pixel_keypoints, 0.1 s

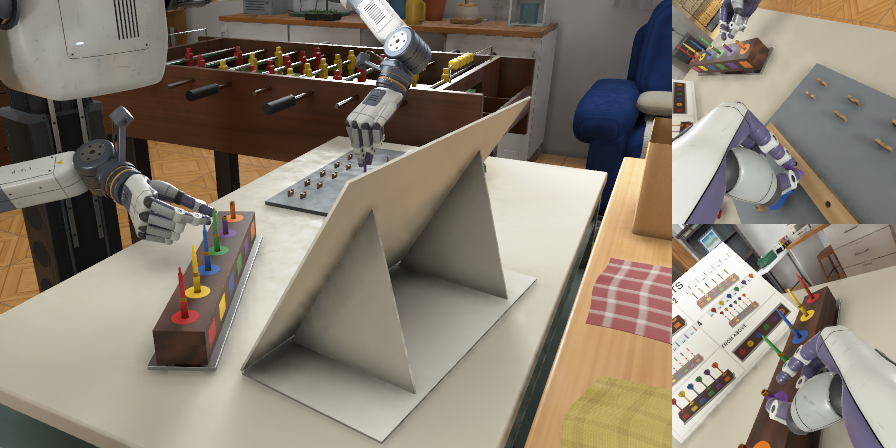R -198 -13 961, 96 27 7, -4 39 -92, 8, tips 15 30 125, 16 63 125, 6 43 74, -10 40 66, -22 39 59. L 54 -125 1239, 1 92 40, 71 -29 64, 0, tips 15 -36 124, 17 -51 125, 6 -45 64, -10 -42 58, -22 -41 52. Base. Camera 448, 0 -92 -40

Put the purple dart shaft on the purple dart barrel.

R290454500370479502366492498t500499500i499500501m500500500r500500500l500500500 L517312478519404480514408478t502491497i500503498m500500500r500500500l501500500
